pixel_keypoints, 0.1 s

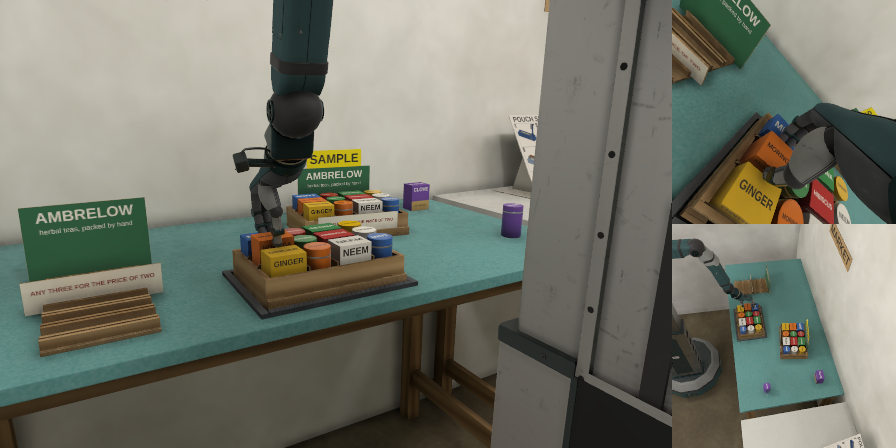R -111 18 829, 6 96 28, -47 -22 86, 42, tips 15 18 124, 20 75 126, 4 75 125. Base. Camera 322, 0 -97 -25

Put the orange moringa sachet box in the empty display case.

R427410500439519508429510493t500502500i500499500m500499500 B500500500
